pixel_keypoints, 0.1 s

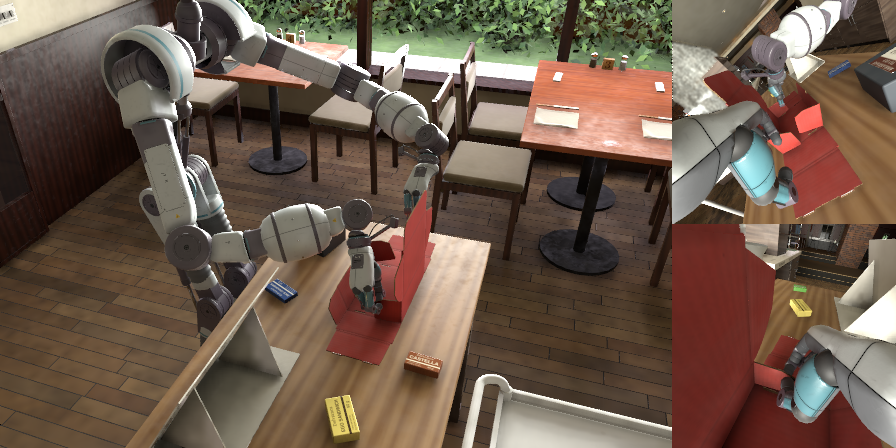R 115 222 1620, 38 83 41, -36 54 -76, 0, tips 24 49 131, 28 69 133, 9 56 79. L 242 -14 1862, 4 95 31, 37 -30 88, 26, tips 24 -26 133, 25 -90 135, 8 -54 93. Base. Camera 1111, -1 -84 -54

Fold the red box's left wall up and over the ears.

R527574506543624507540633503t504519490i504483490m500500500 L581448525583500526579508522t500500500m500500499 B500500500
